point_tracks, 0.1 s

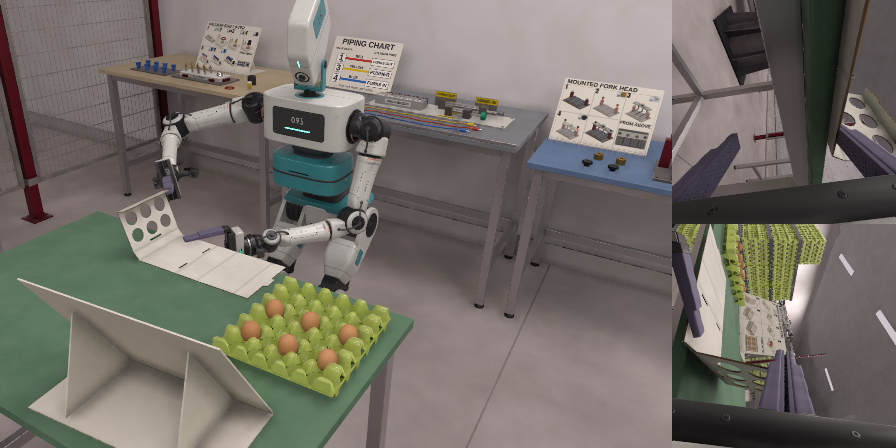R -493 -101 1678, 27 27 -92, -20 -92 -33, 2. L -437 105 1711, -87 20 -44, 2 -89 -45, 128. Base. Camera 1613, 4 -89 -45
0: (167.2, 180.3, 1.789)
1: (168.4, 192.0, 1.682)
2: (166.2, 185.1, 1.674)
10: (227.4, 249.3, 1.764)
11: (186.8, 236.4, 1.678)
12: (191.4, 279.0, 1.745)
base: (0.000, 0.000, 0.000)

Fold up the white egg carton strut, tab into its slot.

0: (172.9, 174.4, 1.764)
1: (175.5, 191.7, 1.665)
2: (174.7, 185.3, 1.657)
10: (228.2, 251.8, 1.768)
11: (187.1, 240.4, 1.682)
12: (193.1, 282.4, 1.751)
